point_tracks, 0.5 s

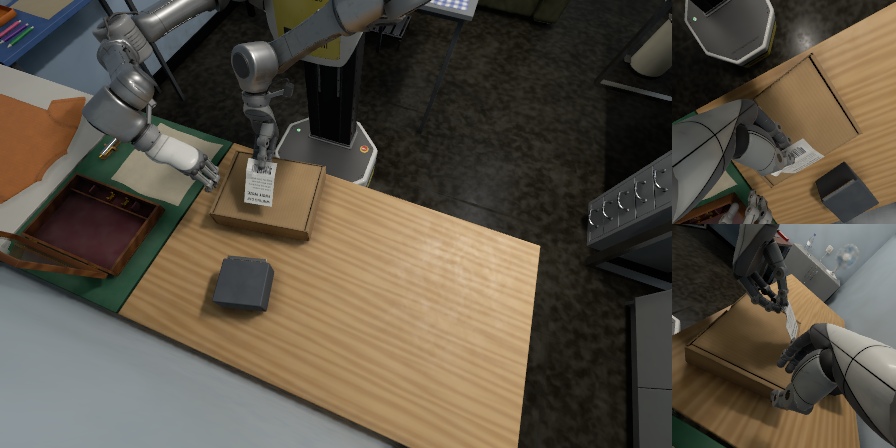R -346 -120 793, -1 43 90, 95 28 -12, 36, tips 14 25 134, 25 77 135, 6 76 135, -11 77 131. L -189 -154 786, -17 98 7, -9 5 -99, 0, tips 18 -44 134, 25 -56 136, 7 -57 135, -11 -52 131. Base. Camera 812, 1 -43 -90
0: (181.5, 146.8, 0.684)
1: (192.4, 174.1, 0.796)
2: (211.7, 179.6, 0.790)
3: (0.014, 0.025, 0.134)
4: (0.025, 0.077, 0.135)
5: (0.006, 0.076, 0.135)
6: (-0.011, 0.077, 0.131)
10: (268.9, 116.5, 0.778)
11: (260.4, 162.8, 0.776)
12: (262.9, 163.9, 0.796)
13: (0.018, -0.044, 0.134)
14: (0.025, -0.056, 0.136)
15: (0.007, -0.057, 0.135)
16: (-0.011, -0.052, 0.131)
base: (0.000, 0.000, 0.000)

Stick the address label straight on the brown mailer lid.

0: (181.5, 146.8, 0.684)
1: (192.4, 174.1, 0.796)
2: (211.8, 179.7, 0.790)
3: (0.014, 0.024, 0.134)
4: (0.025, 0.077, 0.136)
10: (271.9, 120.2, 0.807)
11: (263.6, 164.8, 0.805)
12: (266.0, 165.8, 0.825)
13: (0.015, -0.056, 0.130)
14: (0.024, -0.050, 0.134)
15: (0.006, -0.054, 0.134)
